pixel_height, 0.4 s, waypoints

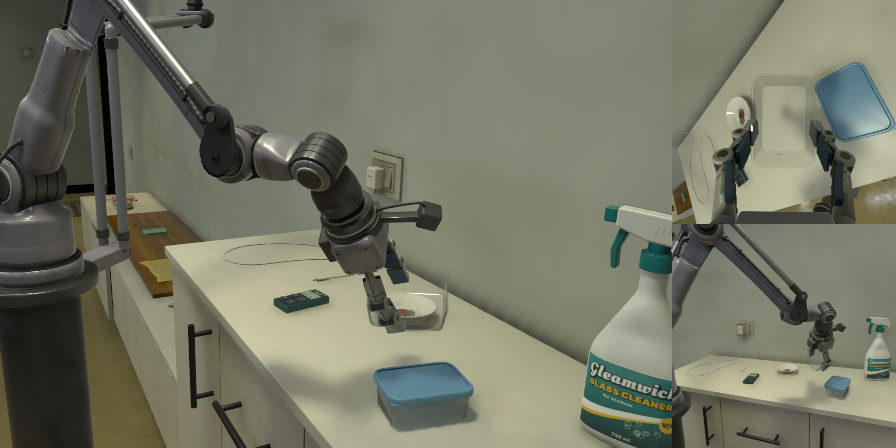R 86 288 729, 42 80 42, -12 51 -85, 68. Camera 407, 1 25 97, 100 -3 0

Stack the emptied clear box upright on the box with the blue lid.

R394316112461471495496
